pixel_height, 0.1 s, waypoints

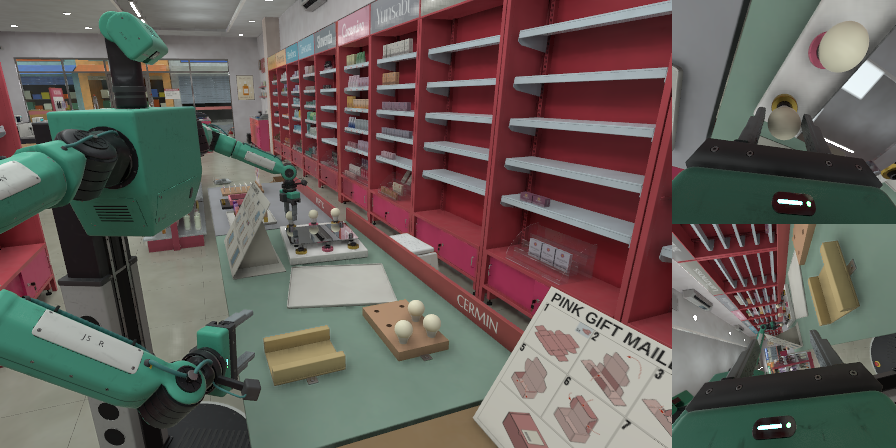R -179 436 672, 29 16 94, -1 99 -16, 74. L -216 529 1779, 0 100 0, 59 0 -81, 54. Base. Camera 618, -1 30 95, 100 2 0

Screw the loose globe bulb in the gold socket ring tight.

R245334183500500500500 L290215090499447500500 B500500500
